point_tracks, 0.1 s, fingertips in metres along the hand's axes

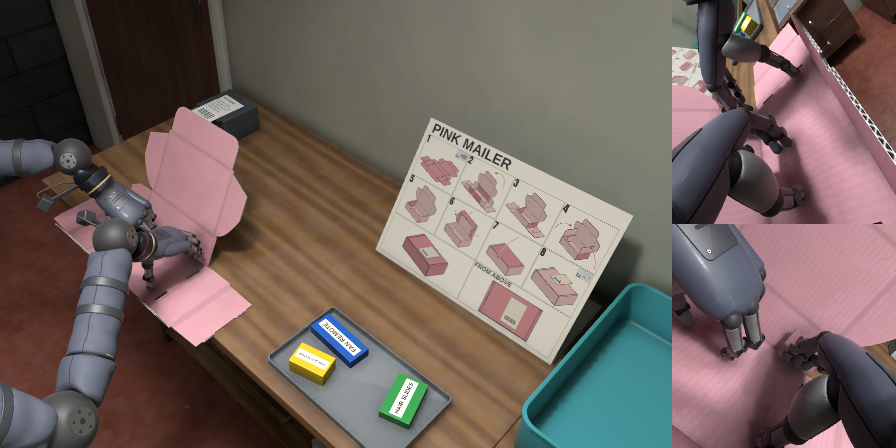R -338 84 1309, -4 66 75, 54 -61 57, 90, tips 15 -6 124, 22 99 125, 4 99 125, -12 100 122, -28 99 105. L -416 38 1376, 15 62 77, -80 -38 46, 46, tips 15 -16 124, 24 -78 125, 6 -77 125, -10 -40 66, -22 -39 60. Base. Camera 1750, 0 -74 -67
0: (157.9, 225.7, 1.219)
1: (148.3, 282.8, 1.278)
2: (185.8, 247.5, 1.341)
3 thumb: (0.015, -0.006, 0.124)
4 index: (0.022, 0.099, 0.125)
5 middle: (0.004, 0.099, 0.125)
6 ring: (-0.012, 0.100, 0.122)
7 little: (-0.028, 0.099, 0.105)
10: (115.4, 204.8, 1.283)
11: (128.6, 234.9, 1.391)
12: (149.3, 247.1, 1.360)
13 thumb: (0.015, -0.016, 0.124)
14 index: (0.024, -0.078, 0.125)
15 middle: (0.006, -0.077, 0.125)
16 ring: (-0.010, -0.040, 0.066)
17 little: (-0.022, -0.039, 0.060)
base: (0.000, 0.000, 0.000)

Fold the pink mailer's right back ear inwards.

0: (158.7, 225.7, 1.221)
1: (149.0, 282.8, 1.279)
2: (186.5, 247.4, 1.342)
4 index: (0.021, 0.100, 0.125)
5 middle: (0.003, 0.100, 0.125)
6 ring: (-0.013, 0.100, 0.122)
7 little: (-0.028, 0.101, 0.104)
10: (116.2, 208.3, 1.291)
11: (128.0, 237.4, 1.399)
12: (149.8, 250.6, 1.368)
13 thumb: (0.016, -0.014, 0.125)
14 index: (0.024, -0.079, 0.126)
17 little: (-0.021, -0.039, 0.060)
